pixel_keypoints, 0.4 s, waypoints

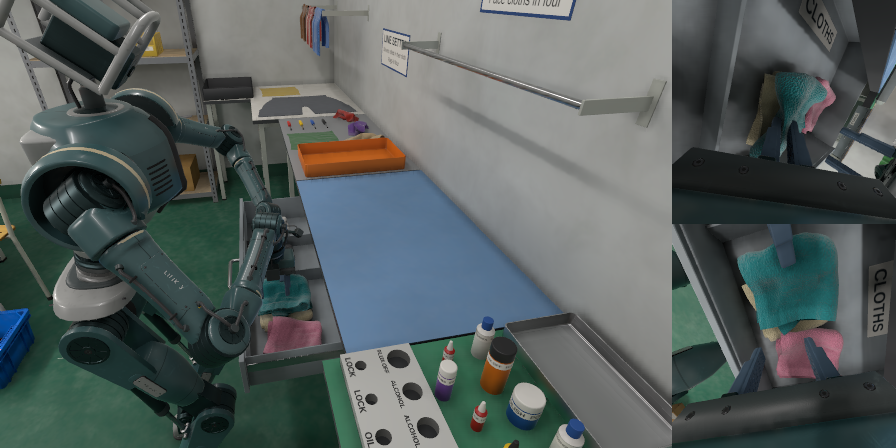R -162 178 1013, -2 83 55, 98 -10 18, 56. L -159 161 1147, 24 94 -24, 23 -30 -93, 10. Base. Camera 1472, 0 -86 -52

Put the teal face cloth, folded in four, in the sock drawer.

R441582551429633549456628548 L438522500446578504445580496
